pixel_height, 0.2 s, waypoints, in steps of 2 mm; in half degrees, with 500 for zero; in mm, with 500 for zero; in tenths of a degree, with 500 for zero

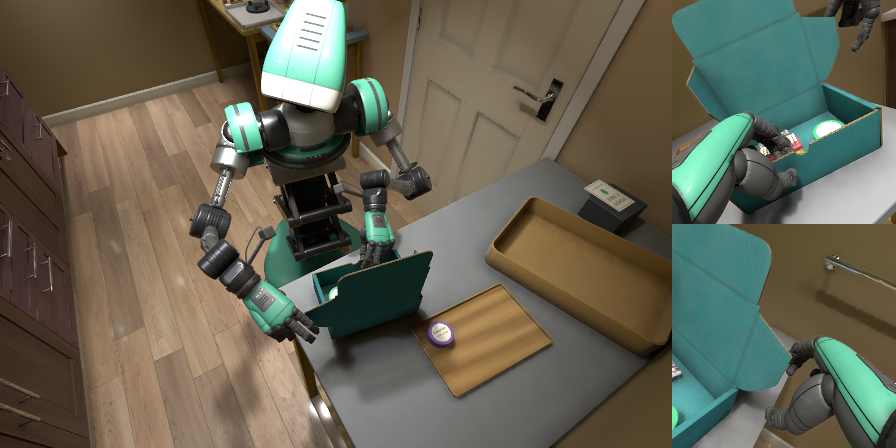R -83 711 330, 43 90 -4, 60 -32 -73, 50, tips 15 14 124, 24 79 126, 6 80 125, -10 40 66, -22 39 60. L 61 792 541, -22 90 -38, -26 32 91, 13, tips 15 -32 124, 23 -61 125, 6 -59 125, -10 -40 66, -21 -39 60. Base. Camera 1693, -2 76 65, 100 2 0

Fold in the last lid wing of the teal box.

R302324491500500500499t500500500i500500500m500500500r500500500l500500499 L364263448500500500493t500497500i500505500m500505500r499500500l500500500 B500500500
